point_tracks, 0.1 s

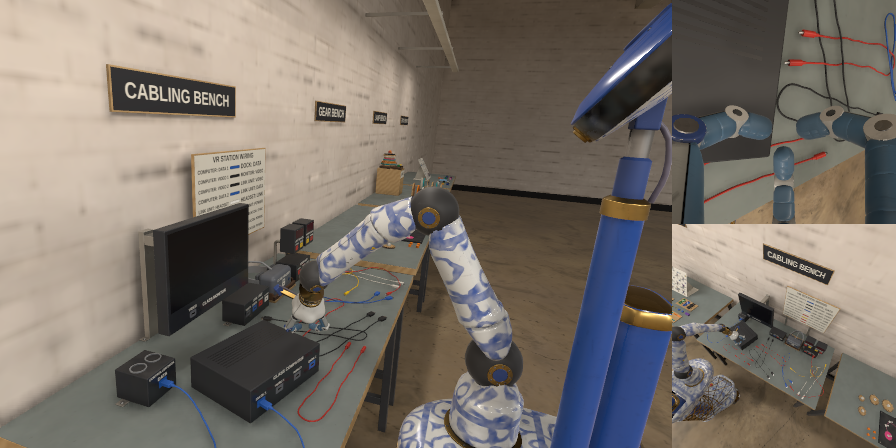R -88 282 1156, -15 63 76, 80 -37 47, 24, tips 0 -20 133, 17 10 133, -17 10 133. Base. Camera 702, 6 -97 -24
0: (308.2, 302.4, 1.065)
1: (297.2, 326.8, 1.146)
2: (310.1, 319.3, 1.167)
3: (0.000, -0.020, 0.133)
4: (0.017, 0.010, 0.133)
5: (-0.017, 0.010, 0.133)
base: (0.000, 0.000, 0.000)

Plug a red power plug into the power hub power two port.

0: (318.9, 301.7, 1.088)
1: (310.9, 325.9, 1.172)
2: (324.5, 319.4, 1.187)
4: (0.018, 0.010, 0.133)
5: (-0.018, 0.010, 0.133)
